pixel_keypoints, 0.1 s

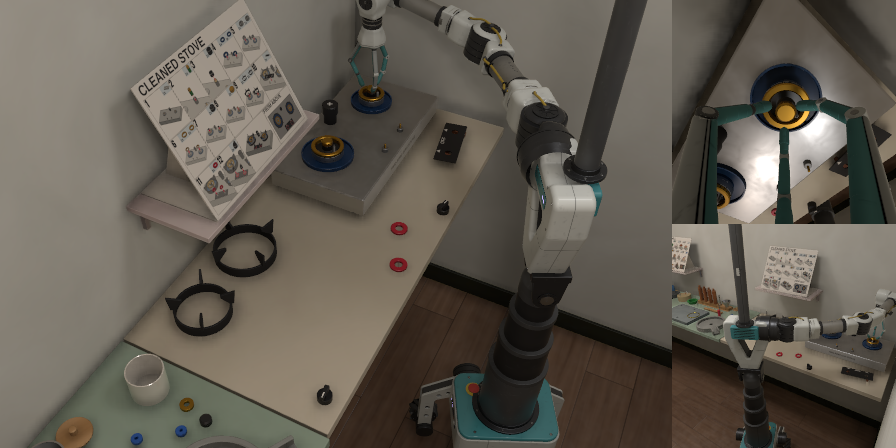R 109 -439 2281, 1 73 69, 94 22 -25, 41, tips 0 -27 199, 23 13 199, -23 14 199. Base. Camera 1434, 0 -71 -70

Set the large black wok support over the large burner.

R534239499525288499542292500t500500500i500500500m500500500 B500500500
